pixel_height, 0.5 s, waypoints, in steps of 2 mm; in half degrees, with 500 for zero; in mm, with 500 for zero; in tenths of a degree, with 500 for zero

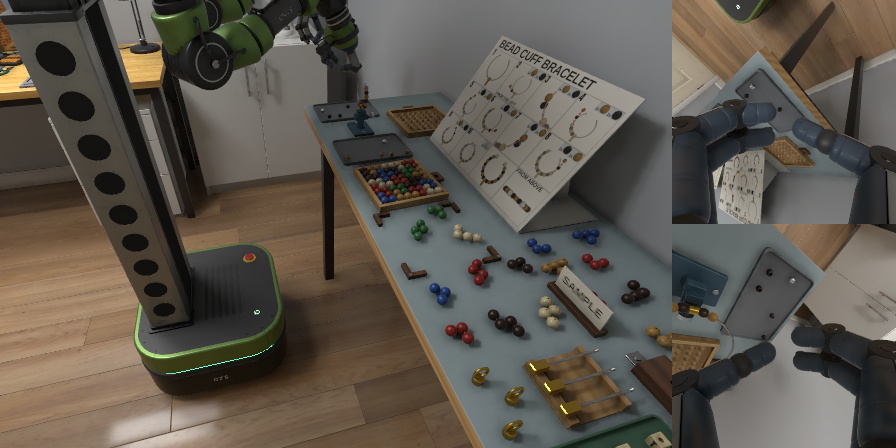R 6 339 1092, -8 84 53, -81 -37 46, 12, tips 0 -15 130, 12 14 131, -12 14 130. L -73 346 1361, 13 87 -48, 52 35 77, 13, tips 0 15 130, 12 -15 131, -12 -14 131. Base. Camera 1308, 0 63 77, 100 0 0

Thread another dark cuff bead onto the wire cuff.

R326095439463528498499t500500500i500500500m500500500 L313043480500500500499t500500500i500500500m500500500 B500500500
